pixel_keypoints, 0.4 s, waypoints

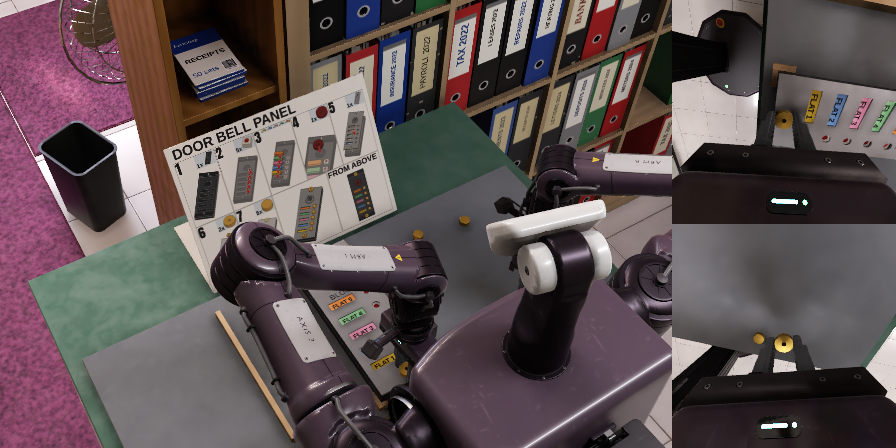R 358 105 1685, 0 64 77, 64 -59 49, 25. L 123 250 1585, 0 64 77, -56 -64 53, 24. Base. Camera 1441, 0 -64 -77

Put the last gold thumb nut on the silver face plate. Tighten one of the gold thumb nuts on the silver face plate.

R652507505643575507646562501 L574655500571705497568719504 B499501500
